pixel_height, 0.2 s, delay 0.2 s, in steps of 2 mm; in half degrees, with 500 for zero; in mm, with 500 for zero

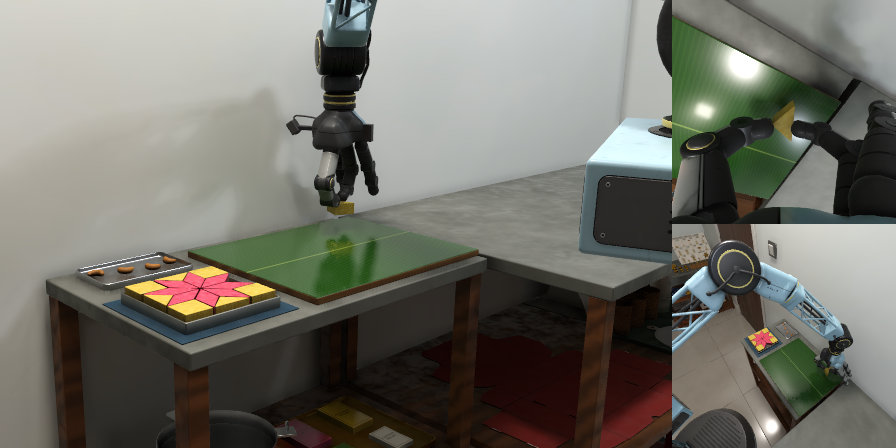R 11 331 1489, 1 100 3, 38 -4 93, 20, tips 0 -25 158, 30 113 166, 0 19 160, -30 113 166. Camera 1174, 1 24 97, 100 -2 0

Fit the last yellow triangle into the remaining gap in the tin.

R324200429500504499486t500505497i500486508m500492496r500487508
